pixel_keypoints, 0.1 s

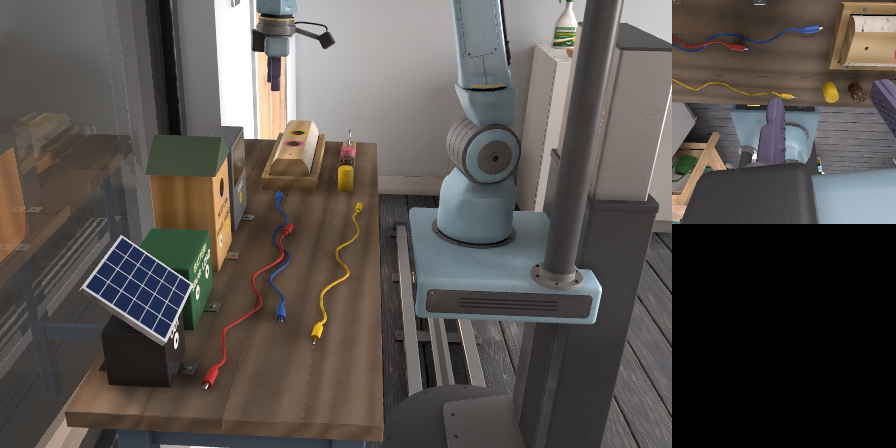R -112 -259 1258, -6 92 39, -17 -39 90, 66. Base. Camera 553, 2 -90 -43

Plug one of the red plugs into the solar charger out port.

R441215466442327463432312464
